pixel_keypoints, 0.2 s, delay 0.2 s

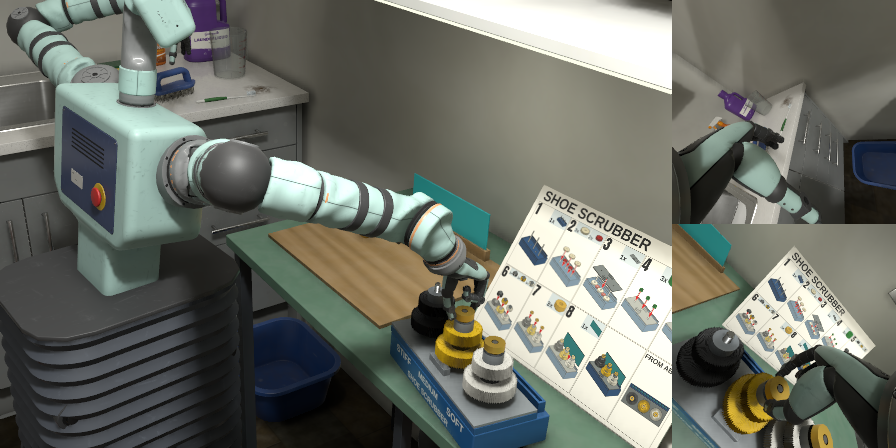R 201 138 1270, -3 90 44, 91 -16 38, 16, tips 13 20 104, 19 61 106, 5 37 54. L -381 -409 1955, -2 89 45, -19 43 -88, 81, tips 13 10 103, 18 -89 104, 3 -90 105. Base. Camera 862, 2 -89 -45

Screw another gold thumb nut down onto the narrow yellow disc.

R633530499621640491632619509t500493500i495506500m500500507 L341173499336256499351241499 B500500500
